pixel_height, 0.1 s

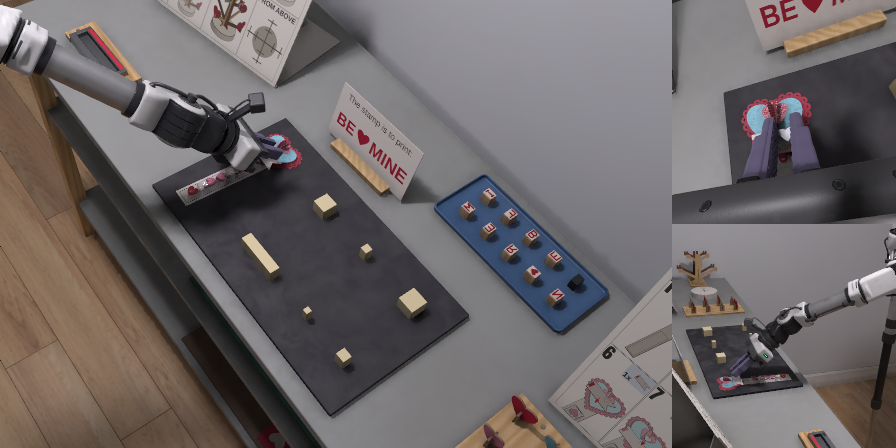R -22 995 836, 60 69 39, 55 -1 -83, 13. Base. Camera 1040, 7 82 57, 100 -9 0

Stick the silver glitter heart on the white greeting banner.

R272151036501500499497 B500500500
